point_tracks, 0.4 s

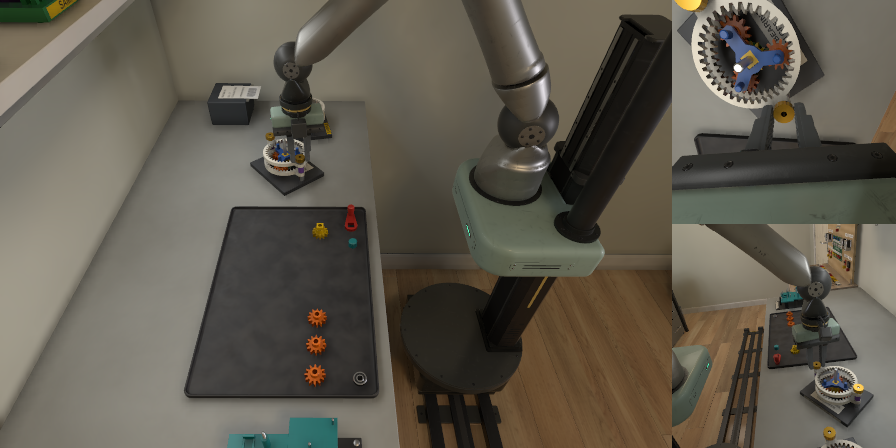R -85 -160 976, 0 71 71, 99 -12 12, 23. Base. Camera 662, 1 -71 -71
0: (295.6, 108.9, 0.891)
1: (289.8, 155.8, 0.973)
2: (308.0, 154.0, 0.978)
base: (0.000, 0.000, 0.000)

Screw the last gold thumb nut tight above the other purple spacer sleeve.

0: (296.2, 108.9, 0.891)
1: (294.6, 152.3, 0.983)
2: (304.1, 157.6, 0.968)
